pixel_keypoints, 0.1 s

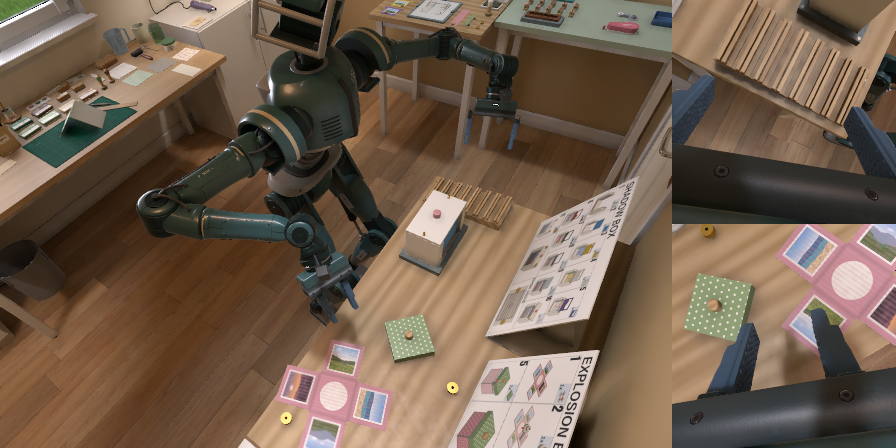R 16 193 926, 42 86 27, -82 49 -28, 45. L 445 -238 1208, -9 95 31, -94 -18 30, 110. Base. Camera 1011, -12 -63 -77

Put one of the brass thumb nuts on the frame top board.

R469584476503644472477665477 L659314500 B500500500
